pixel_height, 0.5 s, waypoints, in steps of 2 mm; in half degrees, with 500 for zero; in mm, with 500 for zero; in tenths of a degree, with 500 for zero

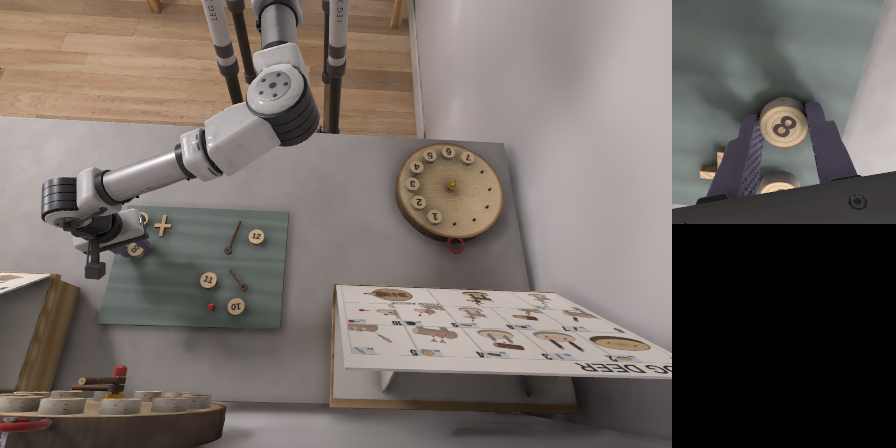R -383 754 249, 0 100 1, -94 1 -34, 33. Base. Camera 1558, 5 92 38, 100 -5 0

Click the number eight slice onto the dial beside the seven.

R144229439500493500489 B500500500
